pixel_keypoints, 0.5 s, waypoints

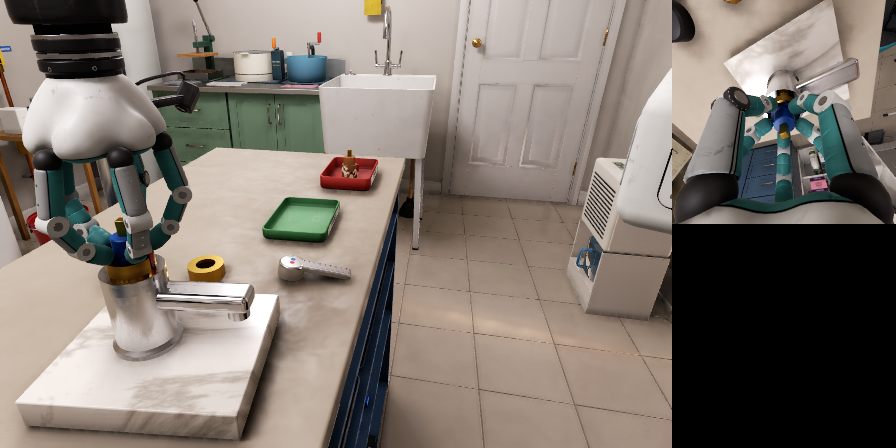R -197 16 405, 1 91 42, 9 42 -90, 32, tips 0 -26 145, 22 -7 144, 14 18 144, -14 18 144, -22 -7 144. Base. Camera 333, -1 -90 -43

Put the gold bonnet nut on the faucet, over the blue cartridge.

R256311488305479537268548434t500479501i522493502m514519502r486519503l477493502
